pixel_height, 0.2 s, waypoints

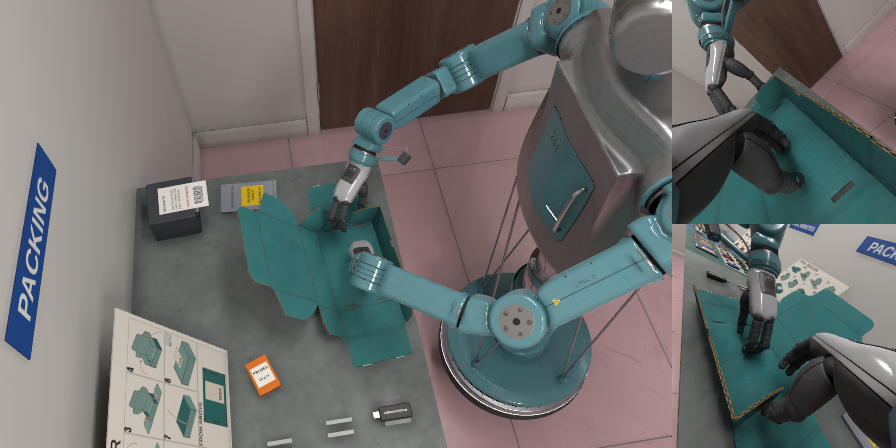R 12 1156 775, 2 97 -23, -66 -16 -74, 53, tips 14 12 124, 22 80 125, 4 80 125. L 34 1193 649, -6 100 -1, 18 0 -98, 42, tips 15 -18 125, 21 -75 125, 4 -75 125. Base. Camera 1211, -2 84 55, 100 2 0

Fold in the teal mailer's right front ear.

R351223051505517495498t500502500i500500500m500500500 L361276005499499499502t502499499i500494500m500500500 B500500500
